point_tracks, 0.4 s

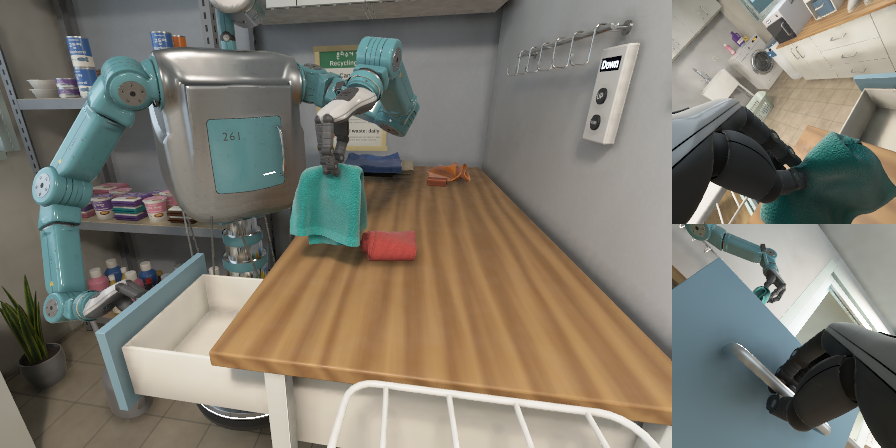R -386 189 721, 87 48 -9, 40 -81 -44, 0, tips 14 38 122, 21 53 124, 6 53 124. L -7 -100 600, -6 97 25, 59 -17 79, 2, tips 17 -35 125, 22 -53 126, 3 -51 126. Base. Camera 1163, -2 -93 -36
0: (105.0, 284.7, 0.732)
1: (150.5, 316.4, 0.725)
2: (152.0, 309.8, 0.716)
3: (0.014, 0.038, 0.122)
4: (0.021, 0.053, 0.124)
5: (0.006, 0.053, 0.124)
10: (335.7, 92.9, 0.570)
11: (335.0, 165.5, 0.609)
12: (327.5, 165.9, 0.592)
13: (0.017, -0.035, 0.125)
14: (0.022, -0.053, 0.126)
15: (0.003, -0.051, 0.126)
base: (0.000, 0.000, 0.000)

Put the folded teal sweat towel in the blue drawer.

0: (105.0, 284.7, 0.732)
1: (149.5, 320.7, 0.731)
2: (153.1, 305.4, 0.711)
3: (0.015, 0.026, 0.124)
4: (0.021, 0.068, 0.125)
5: (0.005, 0.068, 0.126)
10: (335.7, 92.7, 0.570)
11: (334.6, 165.3, 0.608)
12: (327.8, 165.6, 0.592)
13: (0.020, -0.073, 0.106)
14: (0.019, -0.026, 0.112)
15: (0.005, -0.037, 0.119)
